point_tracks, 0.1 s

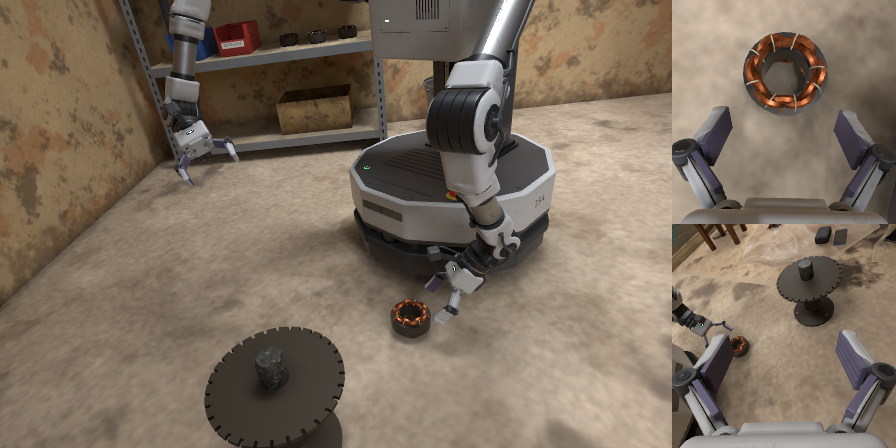R -263 -113 861, 51 70 -50, -85 51 -16, 96. L 224 188 937, -52 73 45, 2 -52 86, 96. Camera 727, -13 -85 -51
0: (192.8, 136.7, 0.922)
1: (235.8, 156.6, 0.870)
2: (187.2, 183.3, 0.852)
10: (465.8, 269.1, 0.883)
11: (427.0, 287.8, 0.987)
12: (436.4, 322.3, 0.888)

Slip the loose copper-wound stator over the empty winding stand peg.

0: (192.9, 136.7, 0.922)
1: (235.9, 156.6, 0.870)
2: (187.2, 183.3, 0.852)
10: (456.0, 278.4, 0.898)
11: (418.9, 296.0, 1.002)
12: (427.3, 330.8, 0.902)
